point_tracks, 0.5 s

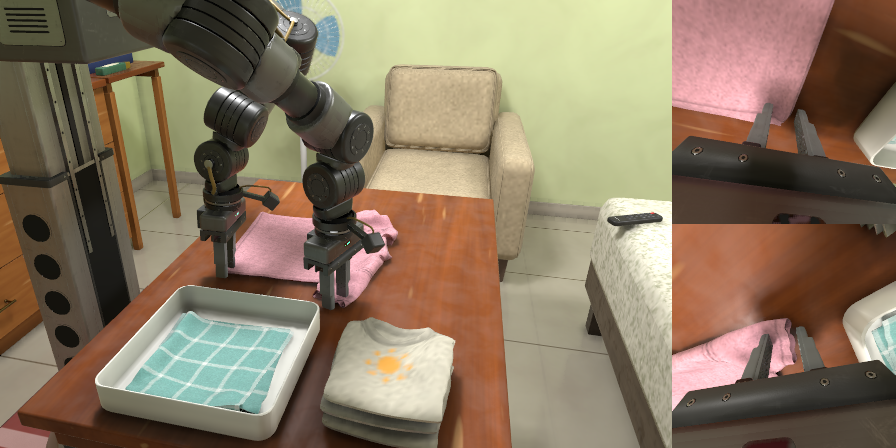R -1 121 884, 1 90 44, -54 37 -75, 33. L -206 78 971, -5 92 38, -15 37 -92, 30. Camera 510, 0 -90 -44
0: (333.7, 231.3, 0.832)
1: (342.8, 287.1, 0.904)
2: (325.7, 302.0, 0.864)
10: (222.6, 204.7, 0.925)
11: (219.8, 271.2, 0.948)
12: (229.2, 259.3, 0.994)

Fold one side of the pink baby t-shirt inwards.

0: (335.7, 232.2, 0.836)
1: (341.7, 289.6, 0.903)
2: (329.5, 300.2, 0.874)
10: (223.9, 204.9, 0.929)
11: (222.0, 269.5, 0.958)
12: (228.9, 260.6, 0.992)
